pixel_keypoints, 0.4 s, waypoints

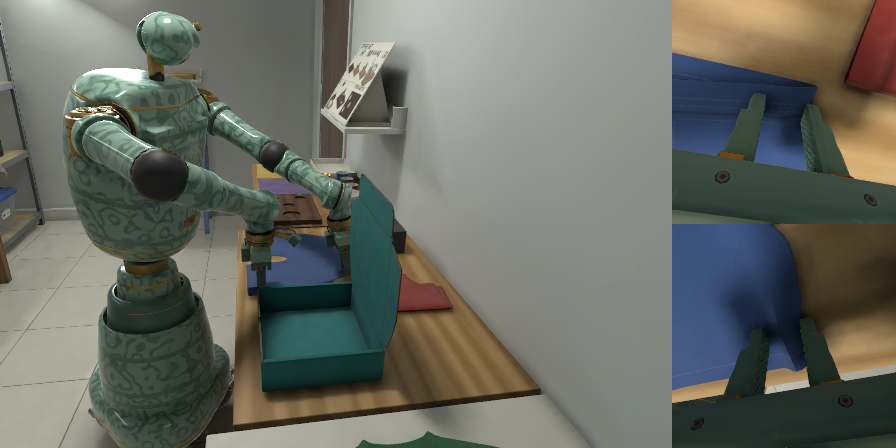R -185 155 1097, -4 93 37, 19 37 -91, 28. L 29 118 1210, 13 90 41, 19 38 -91, 33. Base. Camera 572, 4 -93 -37

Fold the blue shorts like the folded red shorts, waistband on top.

R424526503425585499425598506 L504505503511568508508558499 B500500500
